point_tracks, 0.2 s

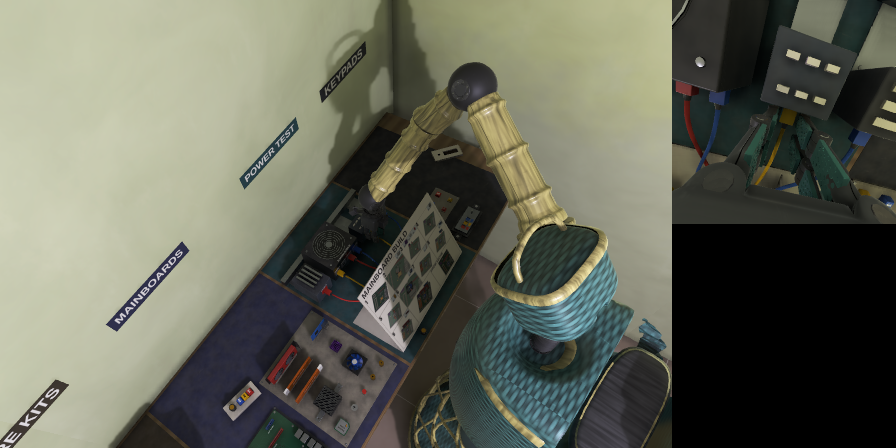R 140 34 1686, 11 52 84, 55 -74 39, 25. Base. Camera 1513, -11 -52 -85
0: (372.5, 214.6, 1.585)
1: (370.7, 237.3, 1.678)
2: (377.2, 227.9, 1.695)
base: (0.000, 0.000, 0.000)

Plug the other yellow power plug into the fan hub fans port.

0: (372.8, 212.8, 1.564)
1: (371.6, 235.1, 1.659)
2: (378.2, 225.5, 1.675)
